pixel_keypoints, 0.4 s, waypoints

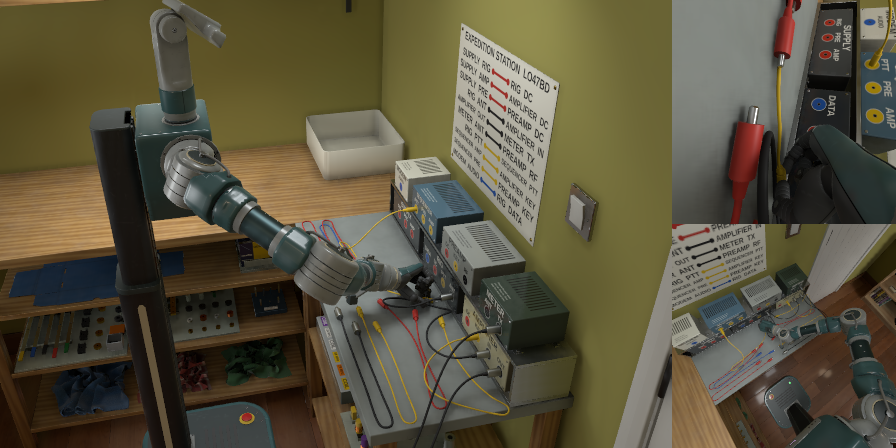R 241 193 1682, 77 62 15, 25 -52 82, 1, tips 15 33 108, 19 55 109, 7 44 67, -9 40 60, -21 39 54. Base. Camera 1031, -1 -86 -51

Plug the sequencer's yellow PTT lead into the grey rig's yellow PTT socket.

R553558495589604497589599494t505524483i505476482m500501496r500501497l500501498 B500500500
